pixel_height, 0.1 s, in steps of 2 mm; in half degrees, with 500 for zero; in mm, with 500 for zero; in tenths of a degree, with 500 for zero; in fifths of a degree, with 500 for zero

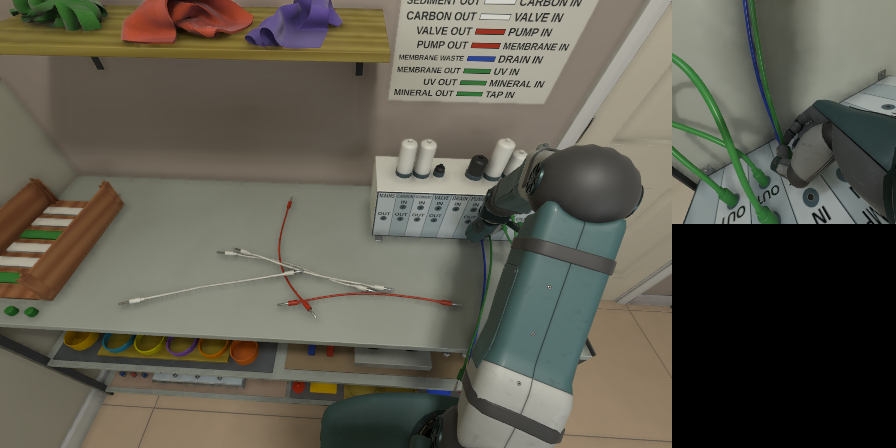R 453 680 575, 69 58 43, -65 76 4, 0, tips 18 37 105, 19 54 107, 7 44 72. Base. Head 2 48. Camera 1559, 0 74 67, 100 0 0

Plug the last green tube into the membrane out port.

R489232440500500500501t503520487i504481486m500500497 B500500500
